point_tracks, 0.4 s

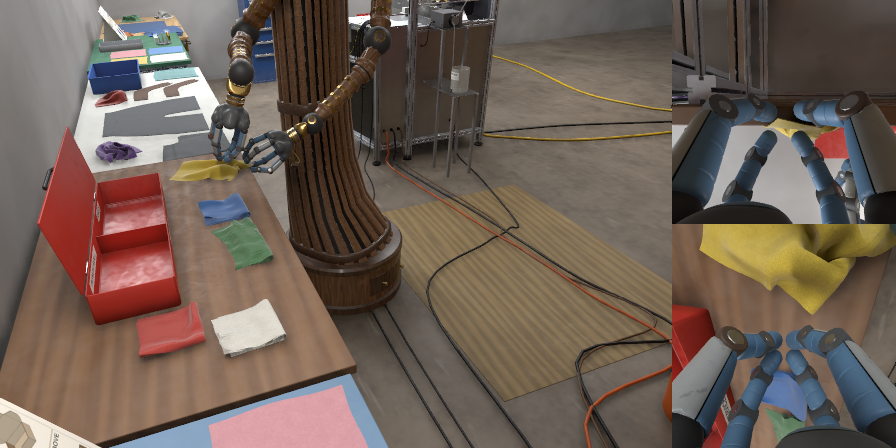R -381 -232 1686, -29 88 38, 87 40 -27, 14, tips 0 -16 179, 17 0 179, 0 17 179, -17 0 179. L -327 -233 1890, -85 53 -5, 53 83 -17, 35, tips 0 29 178, 25 1 177, 0 -26 177, -27 0 177. Base. Camera 1599, -3 -86 -51
0: (229.7, 120.6, 1.640)
1: (218.3, 152.7, 1.691)
2: (226.4, 156.3, 1.681)
3: (0.000, -0.016, 0.179)
4: (0.017, 0.000, 0.179)
5: (0.000, 0.017, 0.179)
6: (-0.017, 0.000, 0.179)
10: (275.8, 144.9, 1.895)
11: (252.6, 167.4, 1.885)
12: (245.2, 155.6, 1.894)
13: (0.000, 0.029, 0.178)
14: (0.025, 0.001, 0.177)
15: (0.000, -0.026, 0.177)
16: (-0.027, 0.000, 0.177)
base: (0.000, 0.000, 0.000)

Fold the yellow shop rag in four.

0: (229.7, 120.6, 1.640)
1: (218.3, 152.7, 1.691)
2: (226.4, 156.4, 1.681)
10: (275.9, 143.9, 1.894)
11: (251.9, 165.1, 1.885)
12: (246.1, 155.8, 1.892)
13: (0.000, 0.026, 0.179)
14: (0.023, 0.000, 0.179)
15: (0.000, -0.024, 0.179)
16: (-0.025, 0.000, 0.179)
